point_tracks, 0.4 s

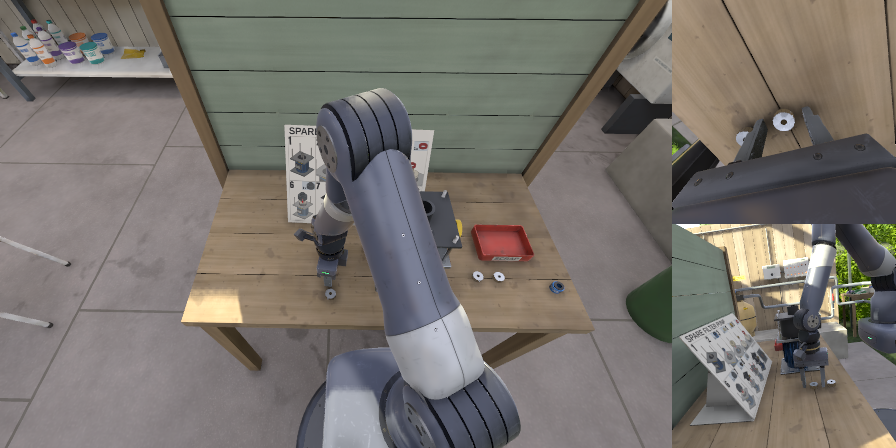R -16 138 864, -1 59 80, 17 -79 59, 53. Base. Camera 799, 0 -59 -81
0: (328.9, 249.6, 0.767)
1: (326.9, 283.5, 0.843)
2: (331.5, 260.7, 0.885)
base: (0.000, 0.000, 0.000)

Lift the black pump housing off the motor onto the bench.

0: (329.9, 234.9, 0.714)
1: (325.3, 275.4, 0.784)
2: (334.8, 246.2, 0.837)
